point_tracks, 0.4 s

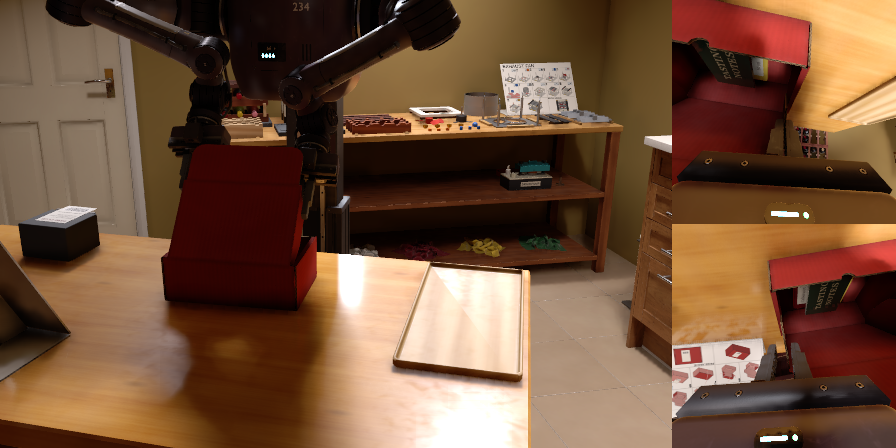R -279 -76 1365, -10 91 -40, 97 0 -22, 20. L -64 -24 1308, -13 87 -48, 99 9 -10, 2. Base. Camera 1445, 0 -95 -31
0: (201.1, 130.2, 1.413)
1: (180.9, 183.7, 1.370)
2: (200.1, 183.6, 1.361)
10: (309.8, 156.8, 1.365)
11: (306.2, 210.8, 1.307)
12: (294.6, 209.7, 1.309)
base: (0.000, 0.000, 0.000)

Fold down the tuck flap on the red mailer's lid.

0: (173.2, 123.5, 1.398)
1: (164.8, 184.2, 1.375)
2: (191.2, 176.4, 1.355)
10: (308.8, 157.9, 1.365)
11: (304.9, 212.8, 1.309)
12: (294.0, 211.8, 1.311)
